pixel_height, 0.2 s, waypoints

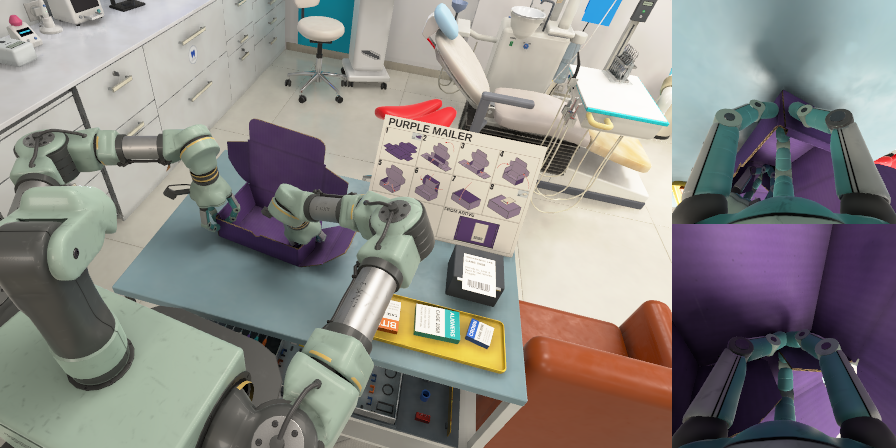R -4 788 766, 17 87 46, 73 -43 53, 0, tips 0 -3 144, 4 5 145, -8 8 145. L -230 747 763, 8 99 8, -66 -1 75, 17, tips 0 15 146, 14 -8 145, -15 -10 146. Base. Camera 809, 6 69 72, 100 -9 0

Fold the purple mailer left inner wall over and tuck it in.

R308241003498499501535t500522484i471480471m533478472 L221220062500501500511t500508498i506496500m495499499 B500500500
